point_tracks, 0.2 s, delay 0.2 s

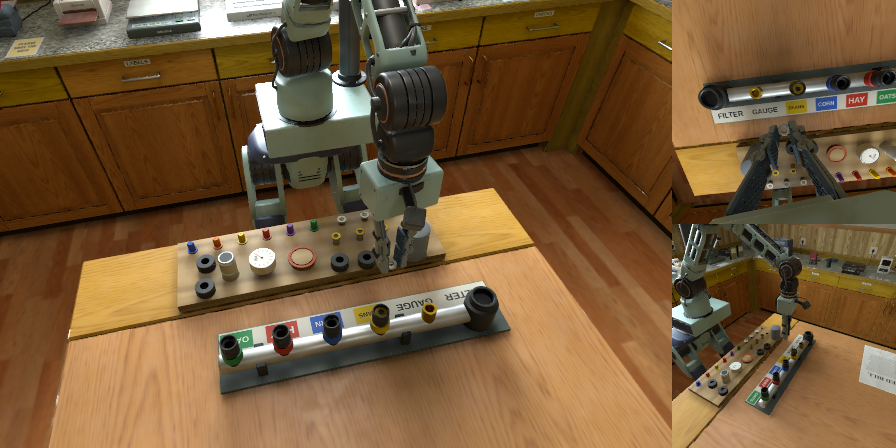R 88 52 722, 2 70 72, -93 27 -24, 18. Base. Camera 694, -2 -70 -71
0: (396.9, 200.4, 0.636)
1: (401.6, 252.4, 0.727)
2: (379.9, 259.3, 0.718)
base: (0.000, 0.000, 0.000)

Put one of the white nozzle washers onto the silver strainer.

0: (385.8, 239.9, 0.601)
1: (391.9, 291.0, 0.690)
2: (370.7, 296.2, 0.684)
